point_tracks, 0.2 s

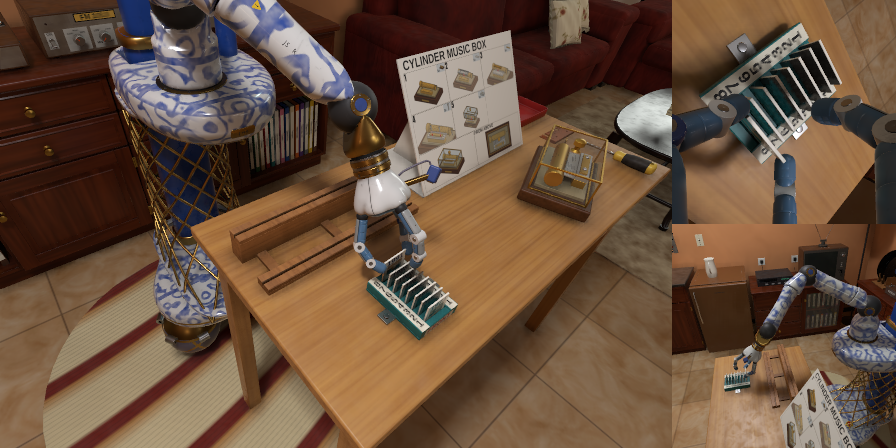R 107 55 653, 33 91 26, -41 39 -82, 52, tips 0 -36 147, 27 15 146, -30 18 146. Base. Camera 555, 7 -74 -67
0: (378.1, 188.9, 0.621)
1: (405.6, 246.9, 0.683)
2: (393.5, 267.1, 0.623)
3: (0.000, -0.036, 0.147)
4: (0.027, 0.015, 0.146)
5: (-0.030, 0.018, 0.146)
base: (0.000, 0.000, 0.000)

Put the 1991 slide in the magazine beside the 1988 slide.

0: (376.4, 191.0, 0.622)
1: (403.4, 250.3, 0.677)
2: (393.6, 266.7, 0.630)
3: (0.000, -0.032, 0.146)
4: (0.026, 0.015, 0.146)
5: (-0.027, 0.014, 0.145)
